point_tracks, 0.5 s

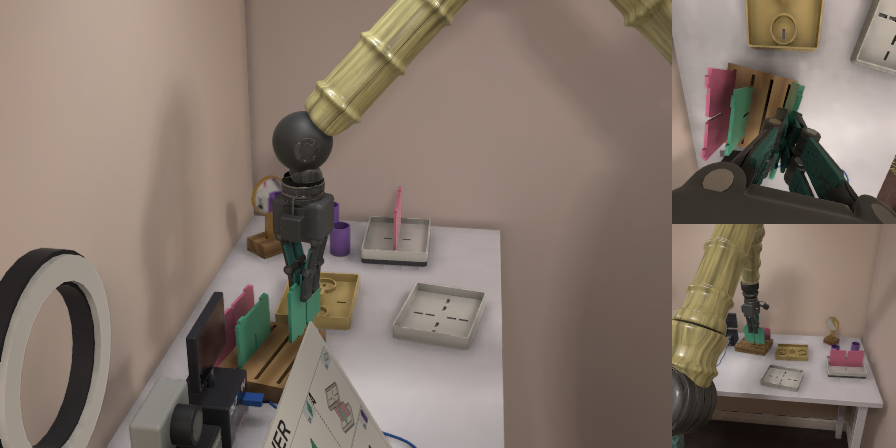R -49 93 1353, 0 92 40, 93 15 -34, 4. Base. Camera 765, 0 -92 -40
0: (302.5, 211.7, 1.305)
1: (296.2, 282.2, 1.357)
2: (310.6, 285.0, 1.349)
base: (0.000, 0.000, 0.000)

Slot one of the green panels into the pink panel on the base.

0: (331.5, 166.3, 1.392)
1: (327.2, 233.8, 1.446)
2: (336.5, 237.0, 1.434)
